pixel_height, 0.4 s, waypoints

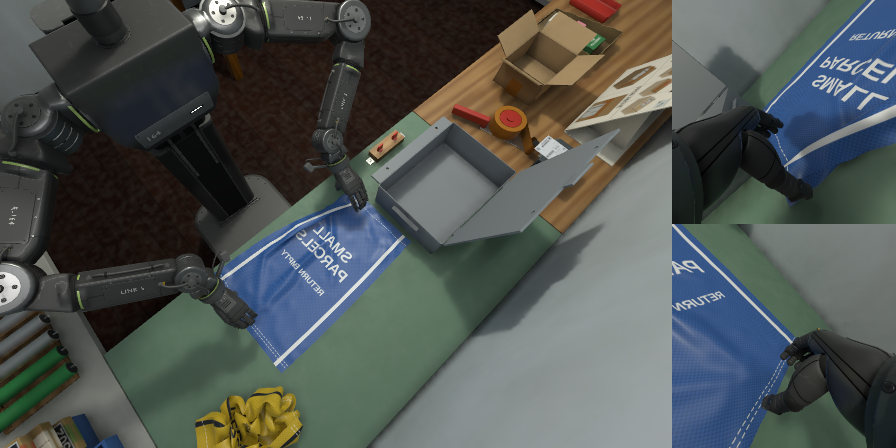R -249 873 89, 0 100 0, 73 0 -68, 54, tips 12 6 105, 18 73 105, 4 72 105, -10 73 103, -23 75 92. L 31 902 425, 5 100 -6, -63 8 77, 81, tips 14 7 103, 17 -89 104, 4 -89 105, -11 -90 102, -24 -88 86. Base. Camera 951, 0 94 35, 100 1 0

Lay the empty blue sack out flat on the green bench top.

R244307078500501500499t500500500i500500500m500500500r500499500l500500500 L343196088507502506500t500501500i500500500m500501501r500500500l501500500 B500501500
